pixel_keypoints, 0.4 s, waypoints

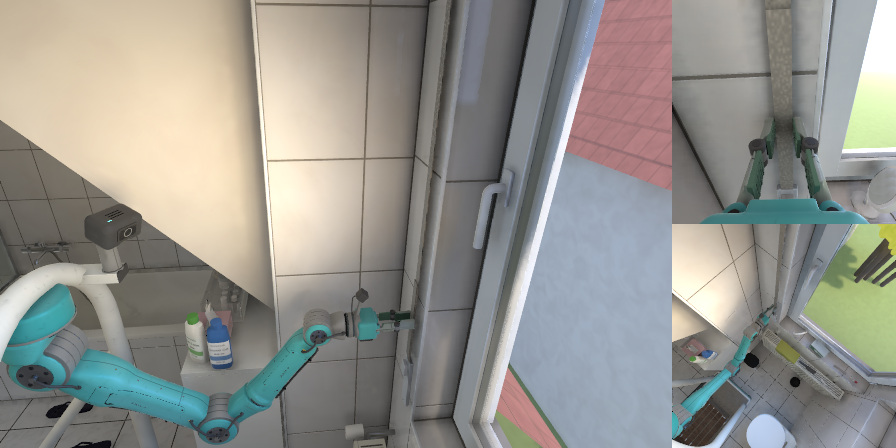R 185 250 977, 99 -6 8, 10 42 -90, 21. Camera 1911, 1 -91 -42

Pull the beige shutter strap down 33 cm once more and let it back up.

R524648502566633512572656493
